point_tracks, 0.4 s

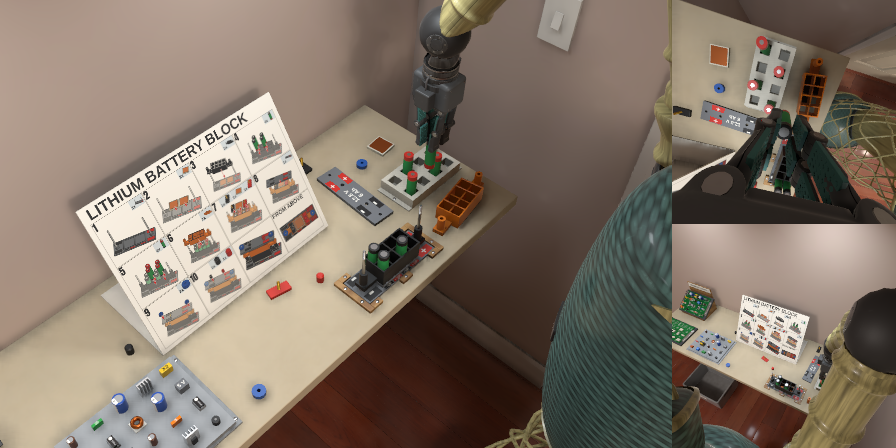R 185 -169 1387, 1 66 75, 71 52 -47, 17. Camera 1964, 0 -67 -75
0: (437.9, 84.0, 1.297)
1: (424.4, 130.0, 1.396)
2: (439.4, 139.0, 1.378)

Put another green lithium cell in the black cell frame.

0: (414.7, 120.1, 1.247)
1: (403.7, 166.8, 1.343)
2: (415.3, 174.3, 1.330)
